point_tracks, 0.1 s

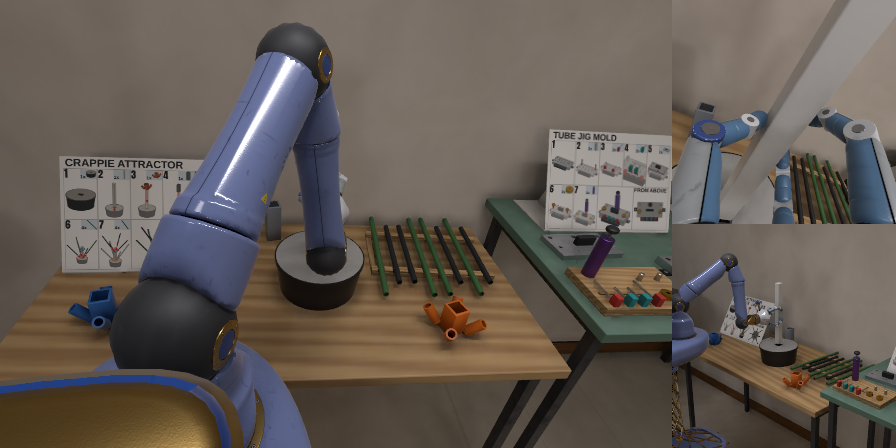R -19 -80 896, -1 -54 84, 100 6 4, 45, tips 0 -28 147, 27 15 146, -29 15 146. Base. Camera 704, 8 -84 -53
0: (326.3, 215.6, 0.794)
1: (313.0, 188.0, 0.894)
2: (340.8, 189.6, 0.897)
3: (0.000, -0.028, 0.147)
4: (0.027, 0.015, 0.146)
5: (-0.029, 0.015, 0.146)
base: (0.000, 0.000, 0.000)

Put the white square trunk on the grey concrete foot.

0: (325.4, 219.0, 0.798)
1: (315.9, 191.0, 0.898)
2: (337.2, 192.5, 0.900)
3: (0.000, -0.011, 0.141)
4: (0.023, 0.005, 0.144)
5: (-0.023, 0.004, 0.143)
